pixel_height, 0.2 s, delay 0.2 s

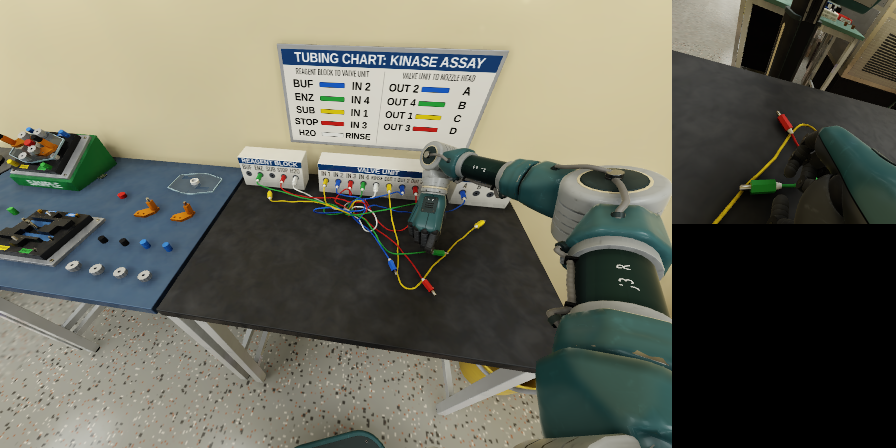R 250 506 403, 21 97 -15, -52 -2 -86, 10, tips 17 29 106, 17 65 108, 7 44 74, -10 40 66, -21 39 60. Base. Head -12 46. Camera 528, 0 72 69, 100 0 0

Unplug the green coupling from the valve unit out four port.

R436221071510441496501t500499500i500501500m500500500r500500500l500500500 B500500500
